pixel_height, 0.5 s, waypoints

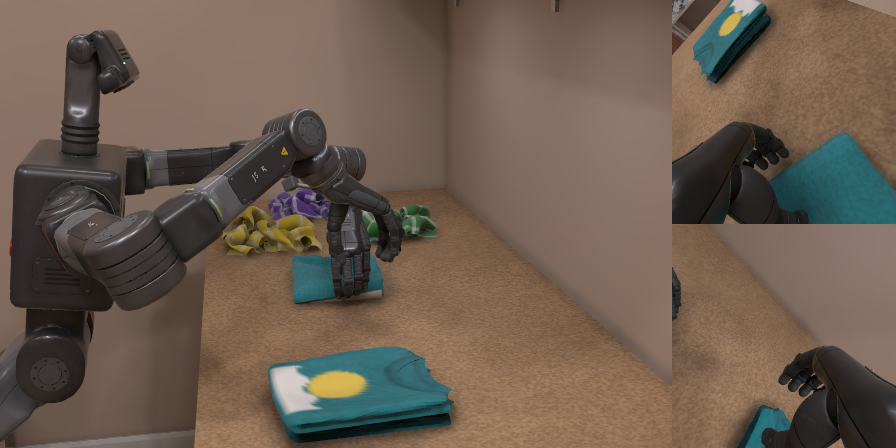R 24 393 1234, 0 100 0, 93 0 37, 52, tips 15 13 124, 21 80 125, 4 80 125, -13 81 122, -27 83 110. L -12 535 1518, -1 97 24, -6 -24 97, 62, tips 15 -8 125, 21 -85 126, 4 -85 125, -13 -86 122, -28 -88 109. Base. Camera 576, -1 27 96, 100 4 0

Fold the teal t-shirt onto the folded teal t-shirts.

R360253183500500500499t500500500i500500500m500500500r500500500l500500500 L340289022500500500496t501498500i500502500m500501500r500504500l500504500
